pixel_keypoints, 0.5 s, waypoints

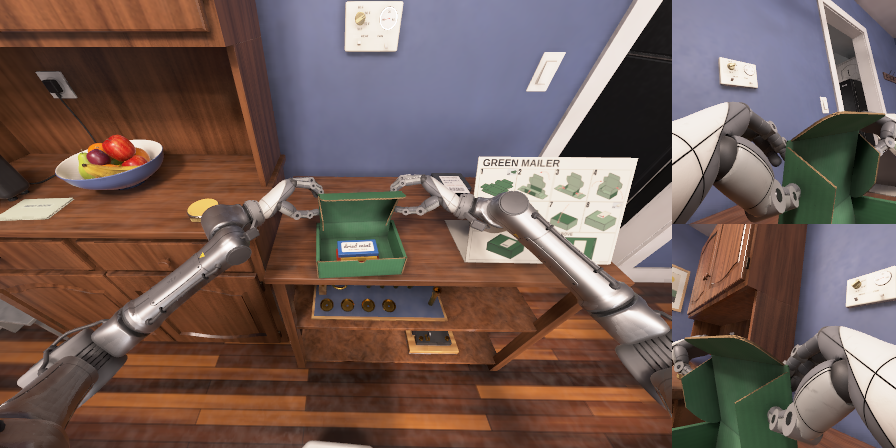R 163 -58 633, -83 30 47, -34 -94 -2, 28, tips 16 33 133, 24 76 135, 6 78 134, -11 76 132. L -50 -51 625, 81 23 54, -27 96 0, 29, tips 16 -32 132, 24 -75 135, 6 -80 135, -11 -76 131. Base. Camera 1356, 0 -75 -67

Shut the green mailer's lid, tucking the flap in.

R609467486563498501557470478t497495501i501499500m500500500r500497500 L437477487478503501485472477t498510501i500495500m500498500r500498500 B500500500
